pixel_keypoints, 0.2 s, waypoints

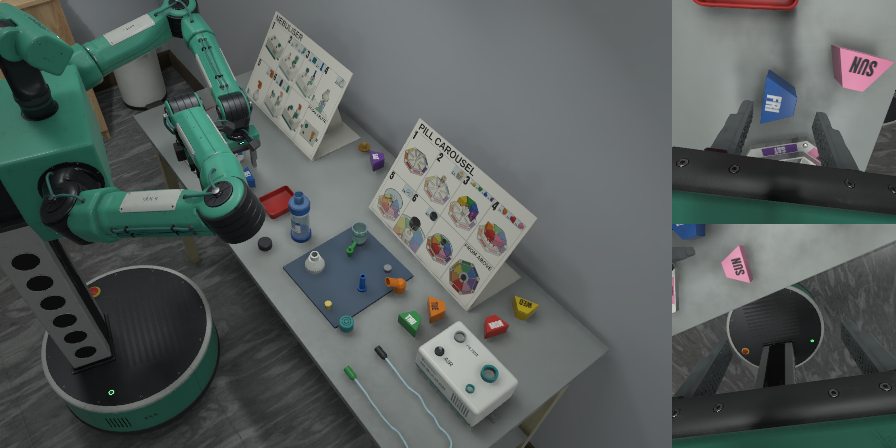R -344 -123 1465, -1 65 76, 39 71 -59, 110. L -272 -168 1673, -1 66 75, -89 34 -31, 60. Base. Camera 1239, 1 -65 -76

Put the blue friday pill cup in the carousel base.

R356373500 L402369508 B500500500
